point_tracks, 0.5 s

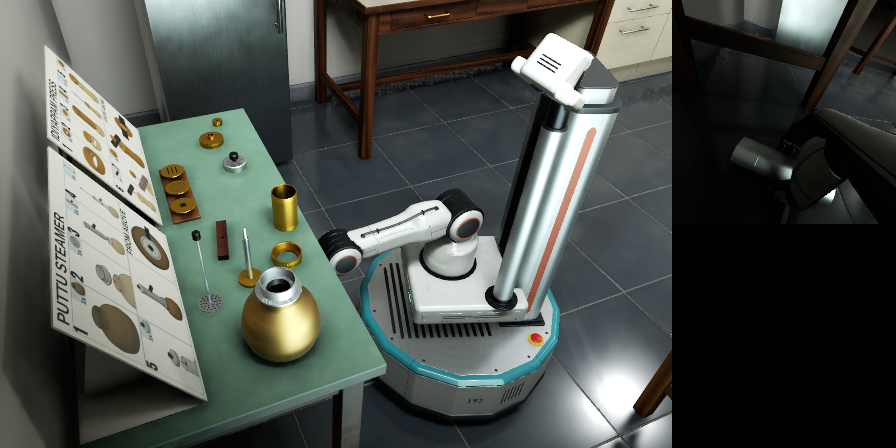R -343 463 1835, -32 71 63, 2 -66 75, 45, tips 21 33 176, 33 100 178, 8 100 177, -14 58 83, -30 58 75. Base. Camera 1598, 1 -75 -66
0: (239.7, 341.1, 1.760)
1: (230.6, 370.2, 1.811)
2: (233.8, 353.5, 1.860)
3: (0.021, 0.033, 0.176)
4: (0.033, 0.100, 0.178)
5: (0.008, 0.100, 0.177)
6: (-0.014, 0.058, 0.083)
7: (-0.030, 0.058, 0.075)
base: (0.000, 0.000, 0.000)

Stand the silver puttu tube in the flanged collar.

0: (249.0, 323.7, 1.725)
1: (240.8, 352.3, 1.782)
2: (243.1, 339.6, 1.820)
3: (0.024, 0.063, 0.168)
4: (0.032, 0.084, 0.174)
5: (0.008, 0.086, 0.172)
6: (-0.014, 0.061, 0.080)
7: (-0.030, 0.059, 0.072)
